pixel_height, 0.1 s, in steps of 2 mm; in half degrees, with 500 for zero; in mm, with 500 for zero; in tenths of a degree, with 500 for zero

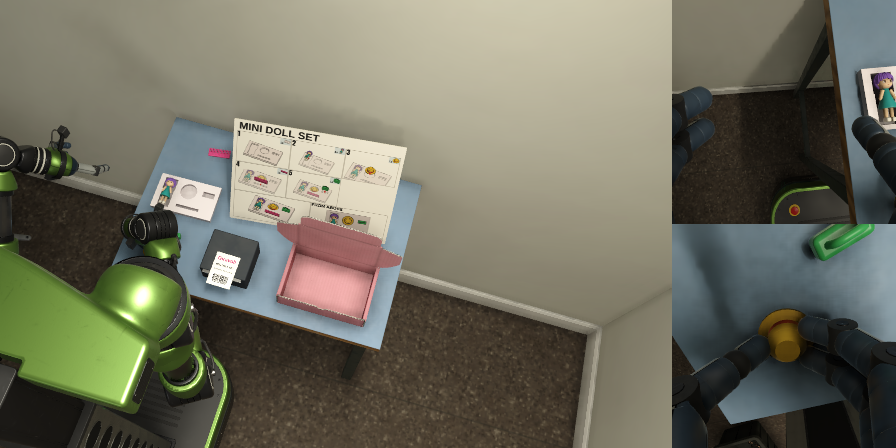R -375 1655 606, 0 100 0, 89 0 -46, 18, tips 0 -17 145, 12 18 146, -12 17 147. L -522 1504 779, 24 82 52, 91 0 -42, 94, tips 0 56 145, 12 -55 147, -12 -55 146. Base. Camera 2477, 6 92 38, 100 -6 0

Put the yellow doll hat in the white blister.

R148246413500500500485t500508497i500494498m500492497 L083158486500500500501t500500500i500499500m500500500 B500500500
